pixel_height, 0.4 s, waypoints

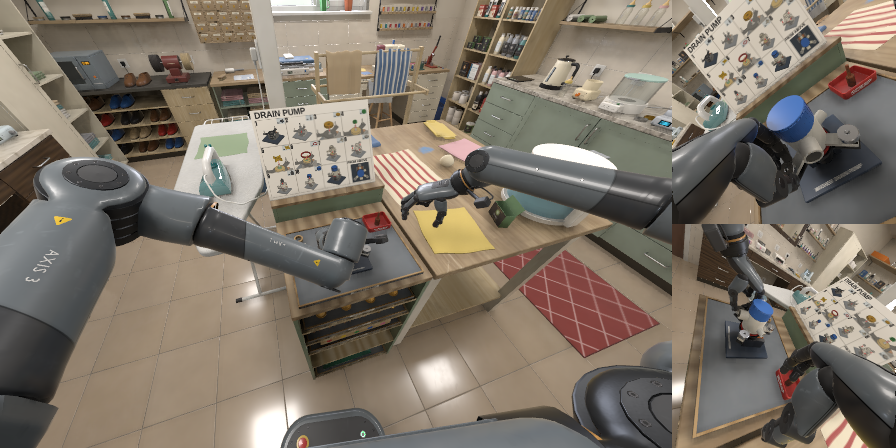R 247 455 470, -1 100 1, -90 -1 44, 70, tips 16 3 124, 27 90 125, 6 90 125, -13 40 67. L -5 520 384, 0 100 0, 37 0 -93, 14, tips 21 -31 123, 25 -64 124, 6 -59 123, -13 -42 57. Base. Head -6 46. Camera 621, 0 71 70, 100 0 0

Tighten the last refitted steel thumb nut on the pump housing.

R420217165500501500499t500500500i500500500m500500500r500500500 L333254102500501499503t501501500i500497500m500498500r500500500 B500500500 E499500
